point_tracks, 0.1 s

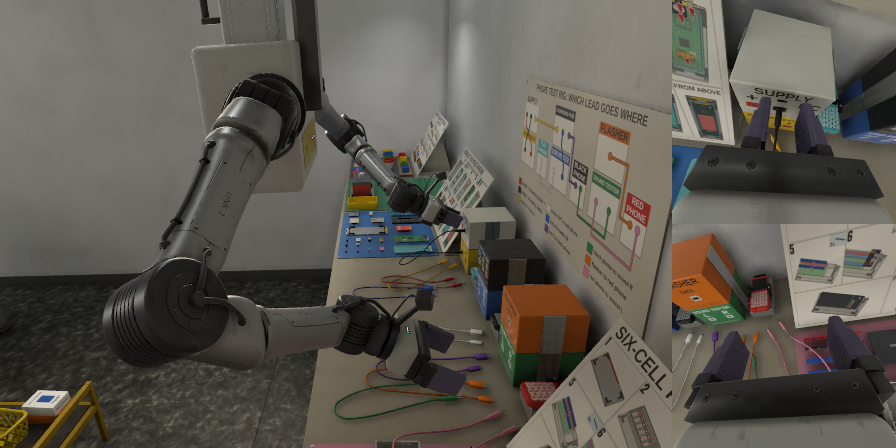R 184 225 765, 92 37 9, -6 38 -92, 94. L 354 -16 1386, 92 37 11, -4 37 -93, 31. Base. Camera 681, -6 -93 -37
0: (380.4, 334.8, 0.754)
1: (442.1, 339.3, 0.817)
2: (453.6, 384.6, 0.712)
10: (417.8, 202.5, 1.373)
11: (456.0, 220.9, 1.362)
12: (452.6, 214.6, 1.410)
base: (0.000, 0.000, 0.000)

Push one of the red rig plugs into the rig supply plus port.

0: (380.4, 334.9, 0.753)
1: (442.2, 339.4, 0.817)
2: (453.6, 384.8, 0.711)
10: (414.7, 211.6, 1.335)
11: (455.1, 229.5, 1.329)
12: (447.1, 220.6, 1.394)
